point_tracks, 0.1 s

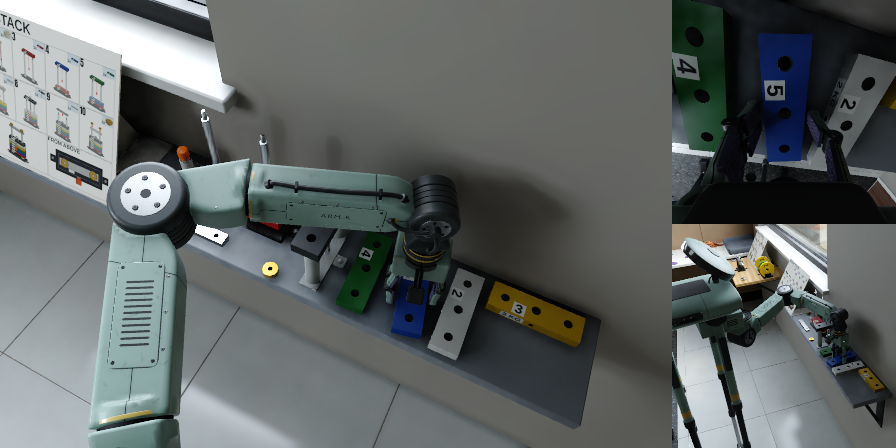R 134 119 866, 2 57 82, 97 18 -15, 60. Base. Camera 806, 2 -56 -83
0: (420.5, 255.7, 0.768)
1: (389.3, 286.7, 0.872)
2: (434.9, 295.8, 0.860)
base: (0.000, 0.000, 0.000)

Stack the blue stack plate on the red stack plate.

0: (420.1, 257.2, 0.771)
1: (389.1, 287.9, 0.875)
2: (434.6, 297.0, 0.863)
